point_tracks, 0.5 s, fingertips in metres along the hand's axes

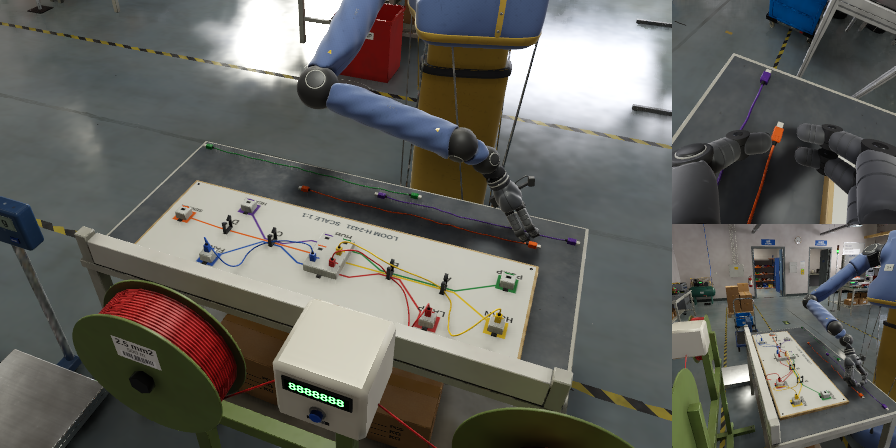R 561 21 1715, 58 74 34, -16 50 -85, 27, tips 0 -26 159, 15 24 160, -15 24 160. Base. Camera 1184, 0 -76 -64
0: (509.6, 198.8, 1.674)
1: (528.5, 226.2, 1.735)
2: (530.5, 234.6, 1.694)
3 thumb: (0.000, -0.026, 0.159)
4 index: (0.015, 0.024, 0.160)
5 middle: (-0.015, 0.024, 0.160)
base: (0.000, 0.000, 0.000)

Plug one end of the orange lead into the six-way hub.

0: (514.4, 205.4, 1.690)
1: (530.9, 232.9, 1.753)
2: (532.9, 241.7, 1.713)
